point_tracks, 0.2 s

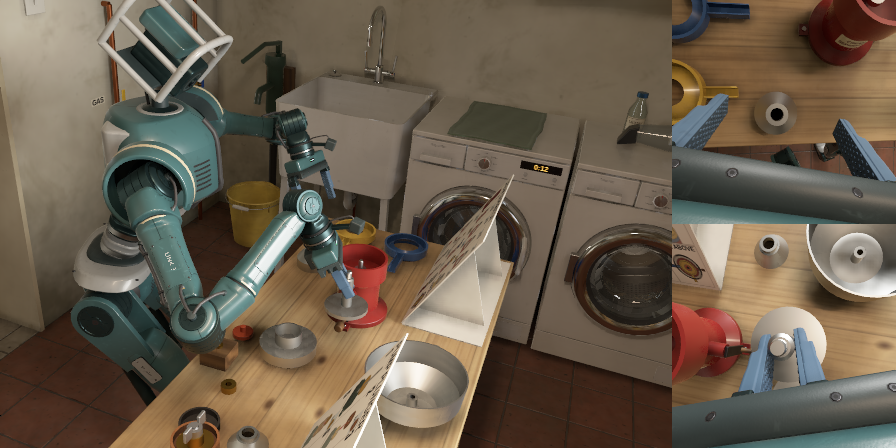R 24 132 1361, 43 81 40, -1 44 -90, 22. L -47 -58 1689, 30 93 21, -56 35 -75, 110. Base. Camera 914, 7 -89 -46
0: (321.4, 240.7, 1.313)
1: (346.7, 281.9, 1.380)
2: (346.9, 292.6, 1.343)
10: (302.2, 155.5, 1.664)
11: (301.4, 208.6, 1.641)
12: (330.9, 192.3, 1.738)
base: (0.000, 0.000, 0.000)

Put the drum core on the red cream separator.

0: (326.5, 217.2, 1.330)
1: (351.3, 259.1, 1.396)
2: (352.2, 267.3, 1.365)
10: (302.2, 155.6, 1.665)
11: (301.3, 208.6, 1.641)
12: (330.8, 192.4, 1.739)
